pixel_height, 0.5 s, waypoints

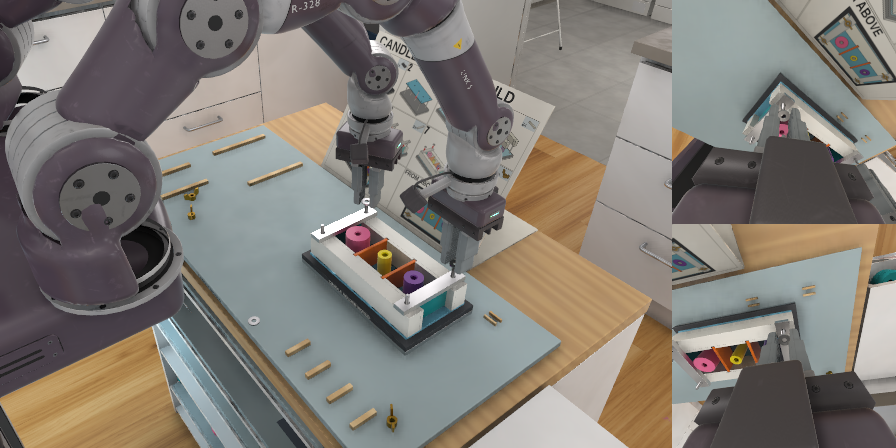R 174 570 665, 0 100 0, 60 0 -80, 17. L 51 571 825, 0 100 0, 92 0 -40, 17. Base. Camera 687, 0 61 80, 100 0 0

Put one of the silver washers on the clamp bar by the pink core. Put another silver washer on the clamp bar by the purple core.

R455262107500500500492 L366199108500500500493 B500500500
